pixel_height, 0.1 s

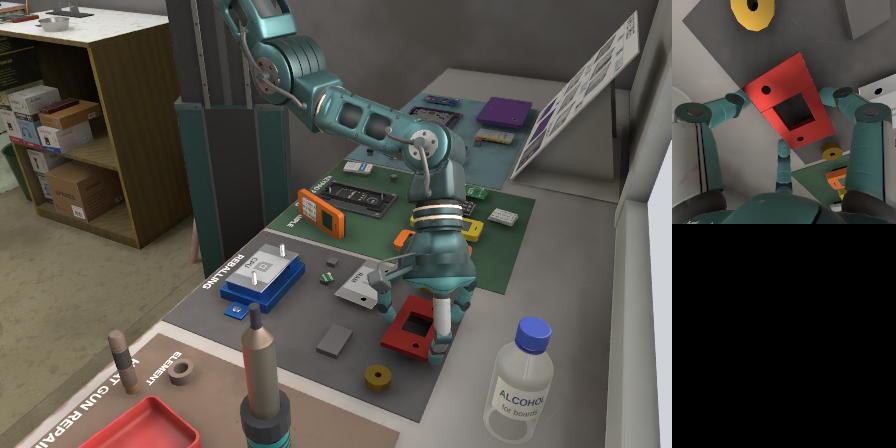R 127 490 517, 0 100 0, -5 0 100, 85, tips 0 -49 152, 46 26 152, -43 25 152. Base. Camera 518, 0 53 85, 100 0 0

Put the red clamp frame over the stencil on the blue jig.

R416305058500500500485t500507499i488493499m508496499
